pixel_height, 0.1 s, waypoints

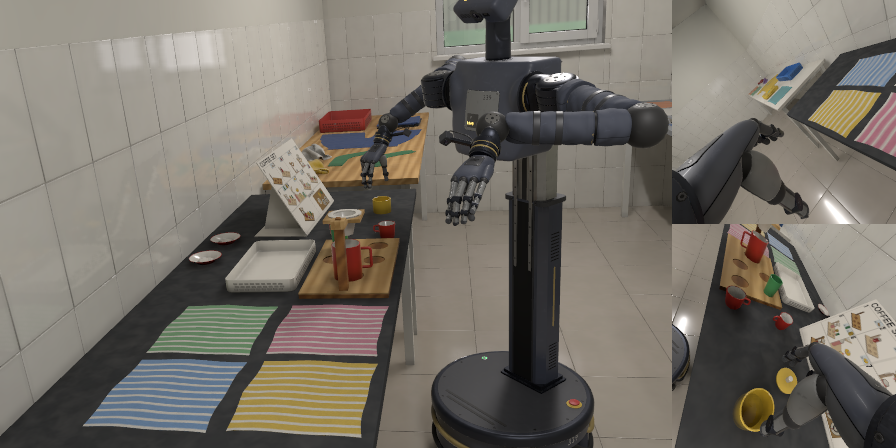R 102 582 2274, 0 100 -1, -68 0 -73, 93, tips 15 -7 124, 24 100 126, 7 101 125, -10 40 66, -21 39 60. L 232 423 1291, -14 97 -21, 51 26 82, 96, tips 15 12 123, 21 -104 125, 4 -106 126, -13 -106 122, -28 -104 102. Base. Camera 706, -3 31 95, 100 8 0

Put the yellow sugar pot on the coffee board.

R380188089500499500501t500500500i500499500m500500500r500500499l500500500 L461216283500500500499t500500500i500498500m500500500r500501500l500499499 B500500500
